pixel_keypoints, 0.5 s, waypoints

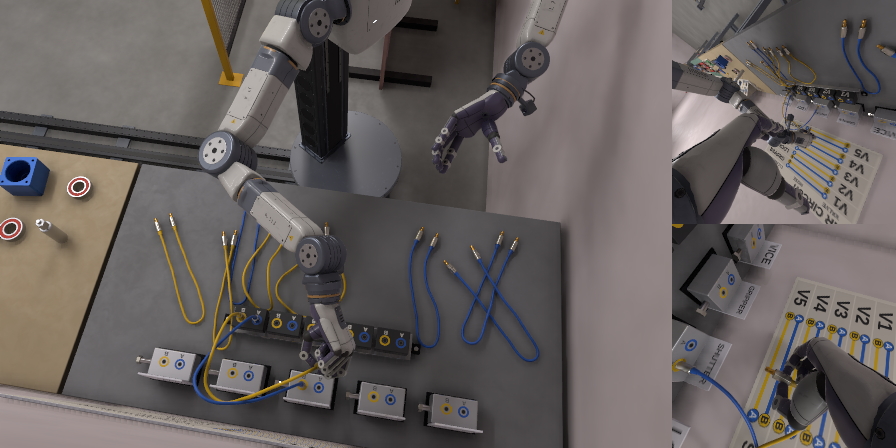R -41 275 926, -52 84 15, 81 54 -23, 0, tips 19 35 105, 19 56 108, 7 45 63, -10 43 56, -22 42 51. L 261 -120 973, -16 90 -40, 84 -9 -54, 96, tips 15 12 123, 21 -106 124, 4 -106 125, -13 -107 122, -28 -104 102. Base. Camera 1184, -1 -38 -92

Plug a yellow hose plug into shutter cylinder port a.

R508680606474750594480756596t501514493i503485491m500500500r500500500l500500500 L636331500663399500605413500t500500500m500500500 B500500500
